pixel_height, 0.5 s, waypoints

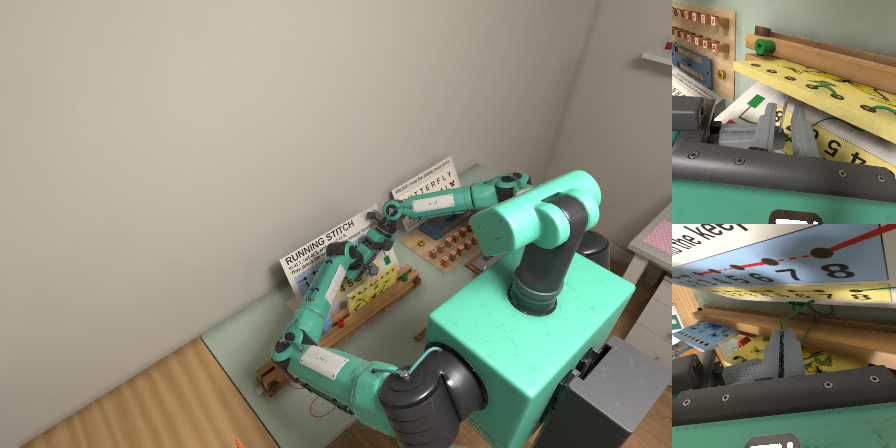R 52 1140 1074, -47 79 -40, 61 61 50, 3. L 67 1132 1035, 47 79 38, -61 61 -50, 18. Base. Camera 1279, -3 66 75, 100 5 0

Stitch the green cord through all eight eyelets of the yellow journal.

R372267140500500500497 L375274178501499499500 B500500500
